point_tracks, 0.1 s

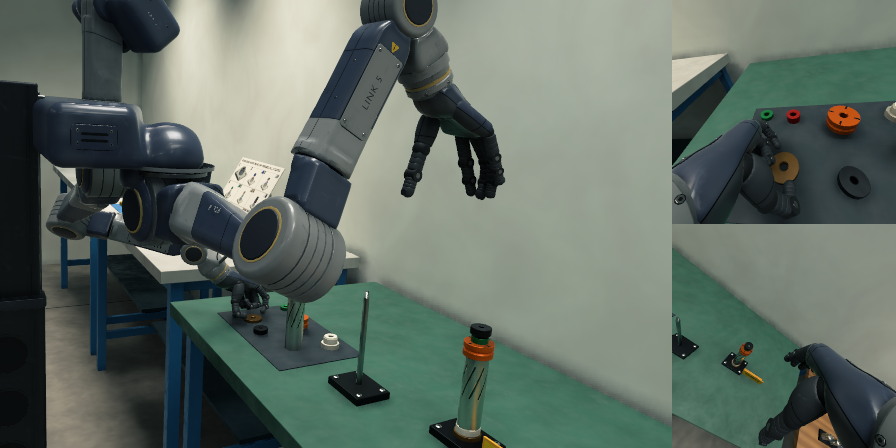R 142 -47 776, -8 98 19, 85 -3 53, 96, tips 15 -12 123, 21 106 124, 4 106 125, -13 107 122, -28 104 102. L -213 242 1528, 30 95 -12, -61 10 -78, 32, tips 15 -14 108, 16 -79 110, 6 -44 74, -10 -40 66, -21 -39 59. Base. Camera 549, 8 -98 -19
0: (452.9, 94.9, 0.753)
1: (408.0, 187.1, 0.745)
2: (473.6, 187.3, 0.807)
3: (0.015, -0.012, 0.123)
4: (0.021, 0.106, 0.124)
5: (0.004, 0.106, 0.125)
6: (-0.013, 0.107, 0.122)
7: (-0.028, 0.104, 0.102)
10: (240.5, 271.9, 1.543)
11: (246.1, 318.0, 1.508)
12: (260.6, 313.6, 1.549)
13: (0.015, -0.014, 0.108)
14: (0.016, -0.079, 0.110)
15: (0.006, -0.044, 0.074)
16: (-0.010, -0.040, 0.066)
17: (-0.021, -0.039, 0.059)
base: (0.000, 0.000, 0.000)

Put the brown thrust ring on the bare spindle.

0: (452.9, 94.8, 0.753)
1: (407.9, 187.0, 0.745)
2: (473.5, 187.3, 0.806)
10: (240.5, 273.9, 1.543)
11: (246.0, 320.1, 1.508)
12: (260.6, 315.6, 1.550)
14: (0.016, -0.080, 0.110)
